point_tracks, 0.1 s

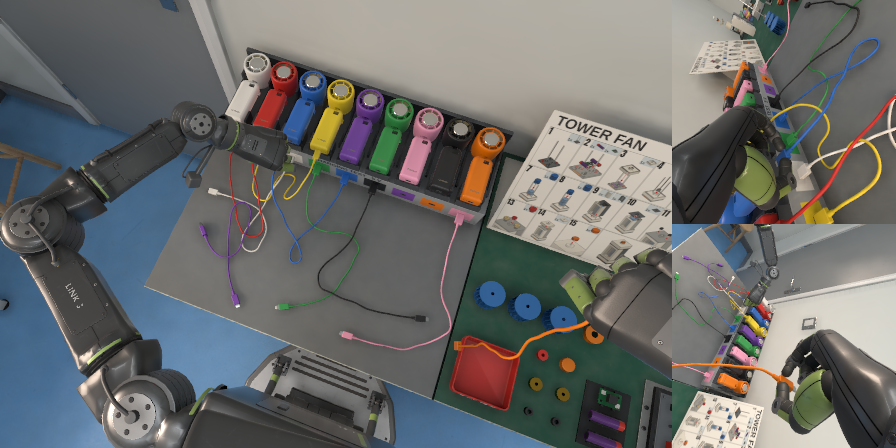R 254 63 407, 28 -16 95, -84 -51 16, 1, tips 17 35 107, 18 58 108, 7 45 63, -10 43 56, -22 42 51. L -122 -135 947, 20 -2 98, -92 -35 18, 2, tips 17 -35 107, 18 -59 107, 6 -45 64, -10 -43 57, -21 -41 52. Base. Camera 951, 1 -32 -95
0: (663.2, 346.5, 0.294)
1: (618.1, 297.2, 0.405)
2: (596.5, 284.8, 0.409)
3: (0.017, 0.035, 0.107)
4: (0.018, 0.058, 0.108)
5: (0.007, 0.045, 0.063)
6: (-0.010, 0.043, 0.056)
7: (-0.022, 0.042, 0.051)
10: (258.2, 153.2, 0.829)
11: (274.1, 159.2, 0.949)
12: (283.1, 162.4, 0.945)
13: (0.017, -0.035, 0.107)
14: (0.018, -0.059, 0.107)
15: (0.006, -0.045, 0.064)
16: (-0.010, -0.043, 0.057)
17: (-0.021, -0.041, 0.052)
base: (0.000, 0.000, 0.000)

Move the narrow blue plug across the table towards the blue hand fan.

0: (663.4, 346.1, 0.294)
1: (617.6, 296.7, 0.406)
2: (596.9, 284.8, 0.409)
3: (0.018, 0.046, 0.101)
4: (0.021, 0.045, 0.099)
5: (0.007, 0.044, 0.063)
7: (-0.021, 0.041, 0.052)
10: (260.2, 151.6, 0.830)
11: (275.3, 157.8, 0.950)
12: (283.7, 160.7, 0.946)
13: (0.018, -0.039, 0.105)
14: (0.019, -0.056, 0.105)
16: (-0.010, -0.043, 0.056)
